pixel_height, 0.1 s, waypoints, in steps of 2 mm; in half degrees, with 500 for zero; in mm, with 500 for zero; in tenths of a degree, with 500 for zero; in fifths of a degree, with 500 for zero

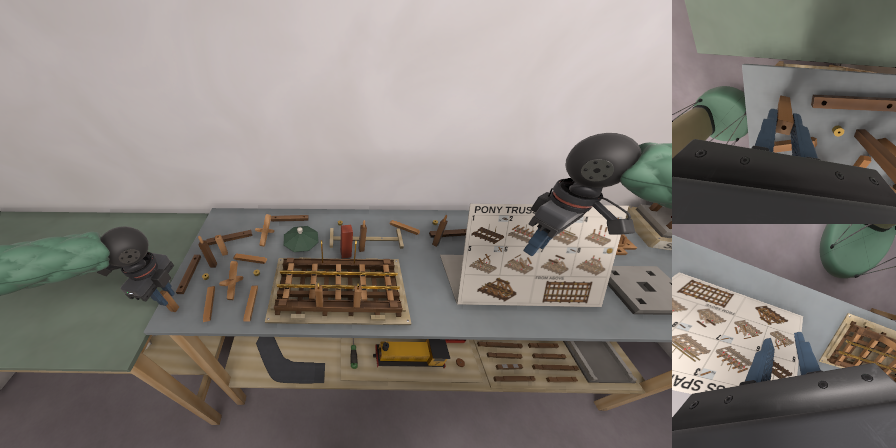R 439 431 389, 0 100 0, -85 0 -52, 30. L -470 647 394, 0 100 0, 18 0 98, 20. Base. Head 1 43. Camera 1594, 0 69 73, 100 0 0

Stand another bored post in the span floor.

R535245581500500500500 L165296474500500500481 B500500500 E499500
